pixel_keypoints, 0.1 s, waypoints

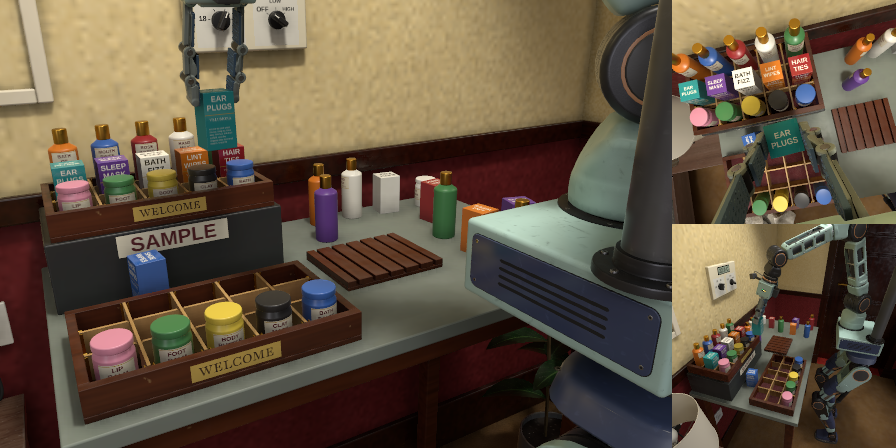R -175 -195 802, -13 81 56, 86 -19 48, 45. Base. Camera 1192, -2 -94 -33

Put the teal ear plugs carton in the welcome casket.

R360162434337304435381299439 B500500500
